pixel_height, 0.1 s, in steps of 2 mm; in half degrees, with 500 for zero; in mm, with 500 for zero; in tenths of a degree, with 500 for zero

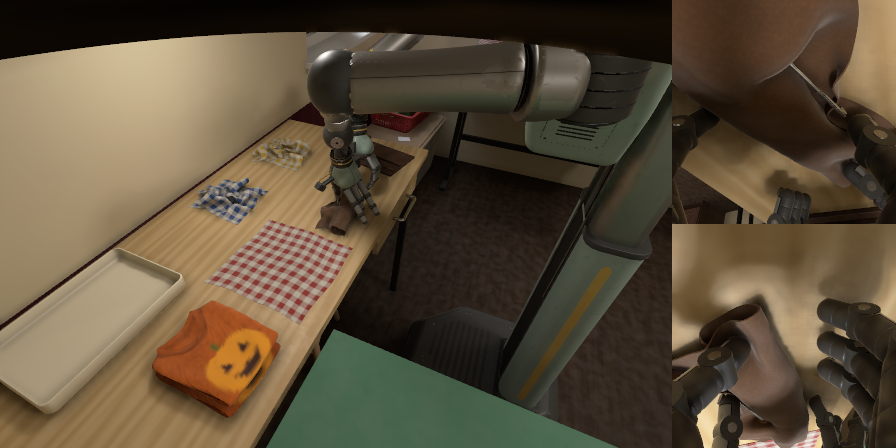R 80 640 970, 10 94 -32, 93 -20 -31, 45, tips 0 -32 145, 23 30 147, 0 30 147, -23 31 147. L 39 643 882, 14 98 17, -60 -5 80, 86, tips 0 53 145, 23 -103 129, 0 -51 146, -23 -100 131. Base. Camera 1446, 0 64 77, 100 -1 0

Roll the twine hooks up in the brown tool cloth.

R360182403500500499503t500498500i500500500m500500500r500499500 L347200402500501500500t500500500i500500500m500500500r500497498
